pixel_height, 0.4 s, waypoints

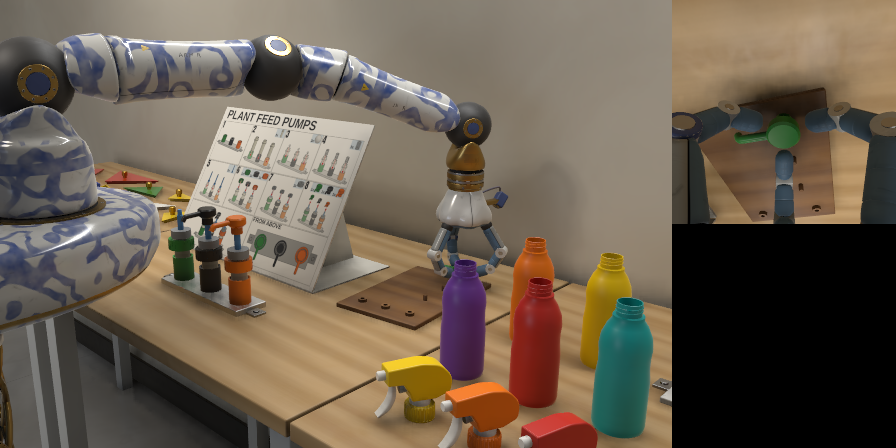R 208 412 1164, 0 100 1, 13 1 -99, 42, tips 0 -29 133, 25 14 132, -25 15 132. Base. Camera 435, 0 27 96, 100 1 0

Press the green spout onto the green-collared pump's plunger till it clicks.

R460274021500500500497t500503500i497499500m502499500
